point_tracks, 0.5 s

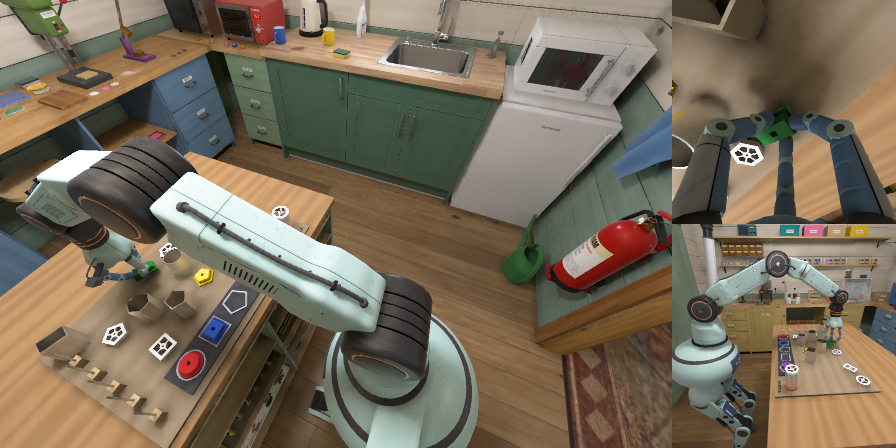R -536 127 690, 0 62 79, -96 -21 16, 23, tips 0 -22 146, 13 7 144, -17 13 146. Base. Camera 669, 0 -62 -78
0: (103.7, 245.6, 0.595)
1: (142.1, 272.0, 0.686)
2: (128.8, 268.2, 0.693)
3: (0.000, -0.022, 0.146)
4: (0.013, 0.007, 0.144)
5: (-0.017, 0.013, 0.146)
base: (0.000, 0.000, 0.000)

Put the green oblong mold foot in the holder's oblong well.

0: (96.2, 225.2, 0.532)
1: (137.0, 256.3, 0.625)
2: (127.1, 254.2, 0.628)
3: (0.000, -0.012, 0.142)
4: (0.007, 0.005, 0.141)
5: (-0.007, 0.003, 0.140)
